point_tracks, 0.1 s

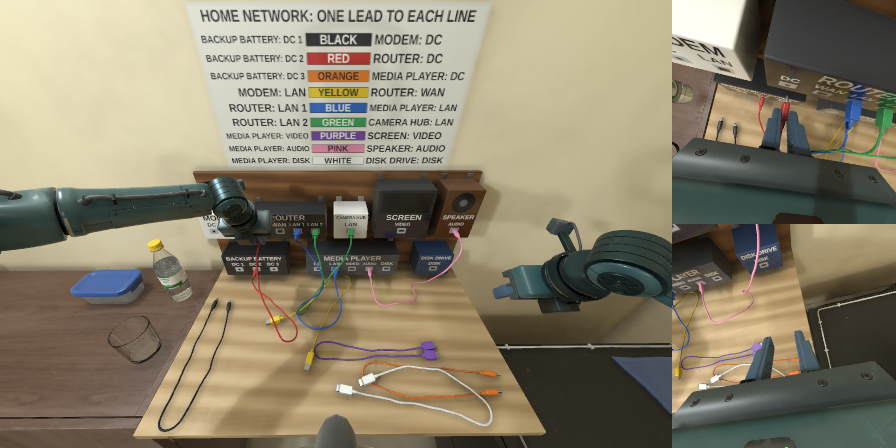R 343 136 463, 0 43 90, 100 0 0, 30. L -204 42 623, -1 43 90, 100 -1 1, 10. Base. Head 0 34. Camera 590, 0 -83 -56
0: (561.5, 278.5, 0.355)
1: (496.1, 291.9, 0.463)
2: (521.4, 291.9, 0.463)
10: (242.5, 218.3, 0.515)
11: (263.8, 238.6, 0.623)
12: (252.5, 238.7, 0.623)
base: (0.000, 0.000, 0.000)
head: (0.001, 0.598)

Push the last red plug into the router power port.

0: (561.3, 278.3, 0.355)
1: (496.0, 291.8, 0.463)
2: (521.3, 291.8, 0.463)
10: (242.6, 218.3, 0.515)
11: (262.0, 238.7, 0.623)
12: (254.4, 238.8, 0.623)
